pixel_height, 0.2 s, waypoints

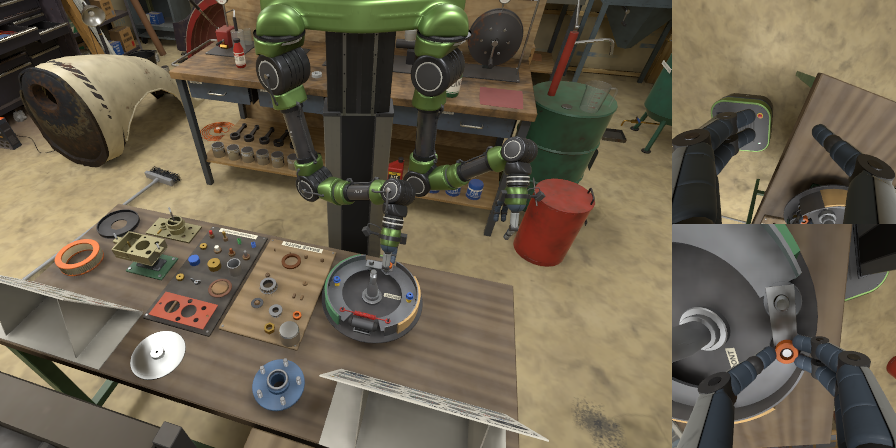R 146 909 798, 1 100 0, 29 0 96, 18, tips 0 -17 145, 12 18 146, -12 18 146. L 503 830 877, -1 100 -1, -4 -1 -100, 61, tips 0 40 145, 12 -39 147, -12 -39 147. Base. Camera 998, -1 68 73, 100 1 0

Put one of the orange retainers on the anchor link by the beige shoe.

R388260102500500501504t500498500i500503500m500503500 L503225168500500500501t500500500i500500500m500499500 B500500500
